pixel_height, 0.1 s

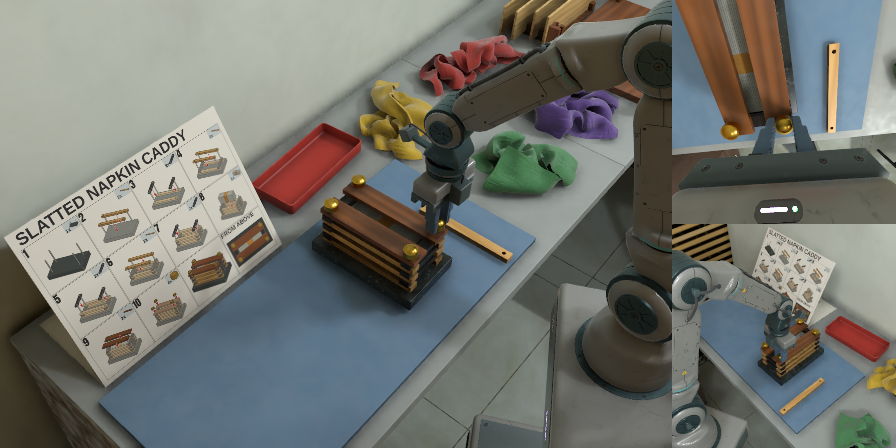R 175 948 894, -1 100 0, 69 1 73, 24. Base. Camera 1091, 0 73 68, 100 0 0

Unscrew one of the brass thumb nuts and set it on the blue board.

R437220143501443500476
